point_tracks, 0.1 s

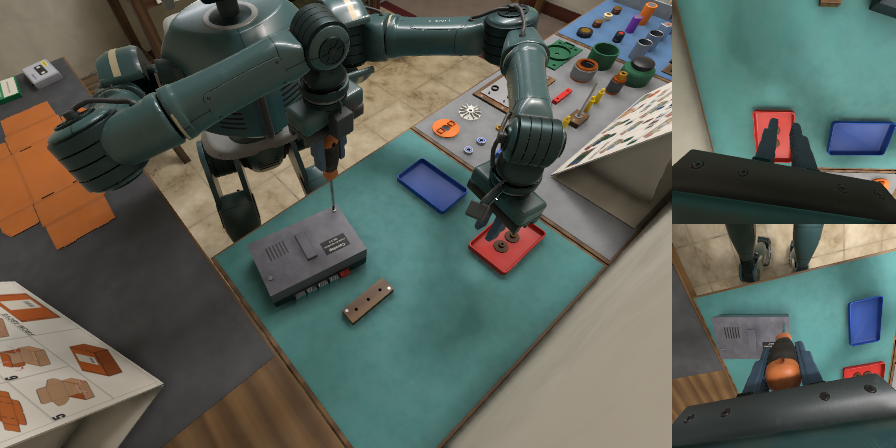R -11 -114 634, 4 55 83, 76 -56 33, 31. L 268 8 662, 5 56 83, -47 -72 51, 18. Base. Camera 676, -5 -56 -83
0: (323.9, 96.7, 0.535)
1: (317.0, 163.4, 0.626)
2: (340.2, 148.2, 0.643)
10: (508.8, 183.7, 0.562)
11: (479.1, 219.8, 0.671)
12: (493.5, 235.3, 0.652)
base: (0.000, 0.000, 0.000)

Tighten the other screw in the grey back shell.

0: (323.6, 98.8, 0.538)
1: (323.1, 159.5, 0.635)
2: (333.8, 155.1, 0.640)
10: (508.8, 183.8, 0.563)
11: (479.0, 219.8, 0.672)
12: (493.5, 235.3, 0.652)
